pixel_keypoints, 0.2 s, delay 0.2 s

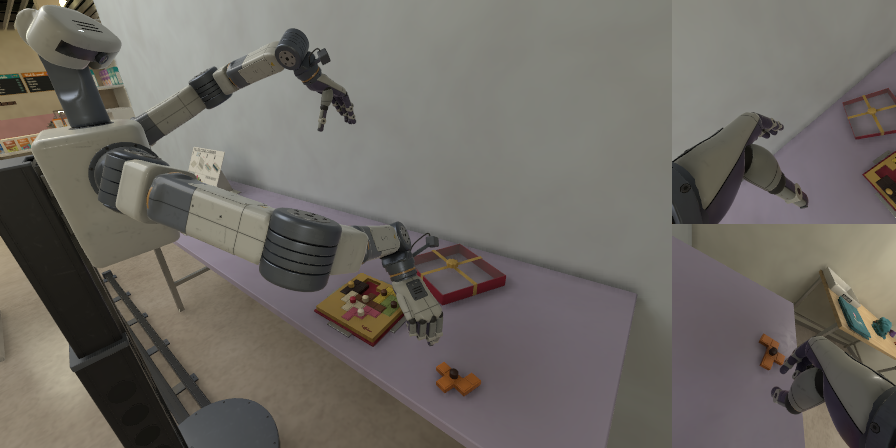R 197 245 709, 10 90 43, 41 36 -84, 12, tips 15 28 124, 15 66 125, 7 43 74, -10 40 66, -22 39 60. L 3 -289 921, 11 90 43, -77 35 -53, 96, tips 15 12 123, 21 -106 124, 4 -106 125, -13 -107 122, -28 -104 102. Base. Camera 622, -11 -90 -43

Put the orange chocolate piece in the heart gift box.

R618634427610691438622711426t500500500i500500500m500500500r500500500l500500500 L495281500484355500515344500t500500500 B500500500
